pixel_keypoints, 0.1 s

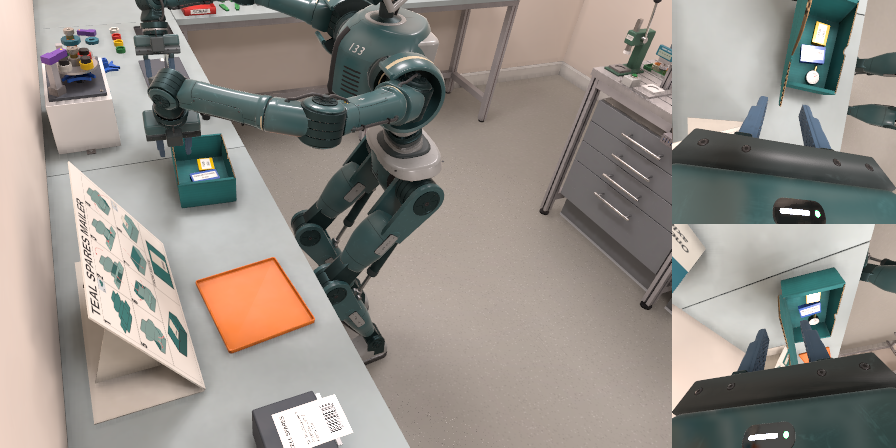R -460 -373 1487, 5 96 28, 95 -14 30, 45. L -360 -167 1255, -19 44 88, 95 -14 27, 45. Base. Camera 915, 8 -76 -64

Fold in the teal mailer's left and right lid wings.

R322227503318298504337297502 L338346512351391509330395513 B500500500
